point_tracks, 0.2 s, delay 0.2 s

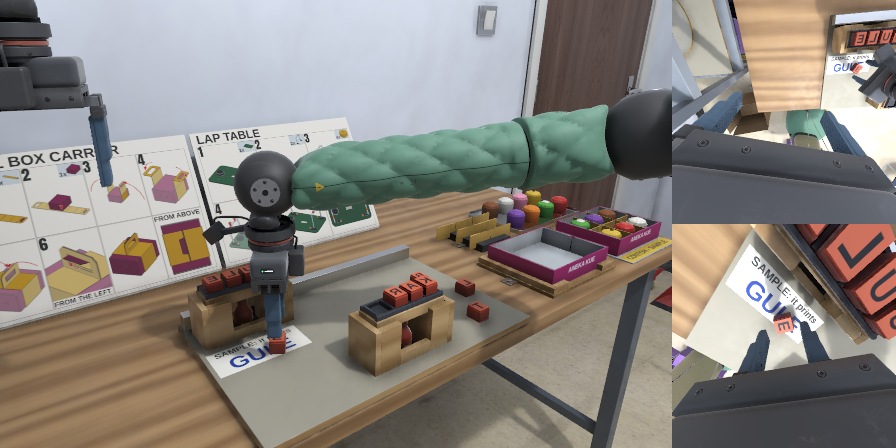R -89 142 715, 1 94 35, -2 -35 94, 44. L -308 -47 505, 1 94 35, 95 -11 28, 110. Camera 1227, -1 -94 -35
0: (270.3, 243.8, 0.673)
1: (273.1, 330.2, 0.685)
2: (277.1, 307.2, 0.745)
10: (14.2, 57.4, 0.463)
11: (109.0, 172.9, 0.523)
12: (-30.3, 183.9, 0.487)

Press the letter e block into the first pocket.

0: (270.6, 248.7, 0.675)
1: (273.8, 334.7, 0.688)
2: (276.4, 311.5, 0.747)
10: (13.9, 57.6, 0.463)
11: (108.9, 173.1, 0.523)
12: (-30.5, 184.1, 0.487)
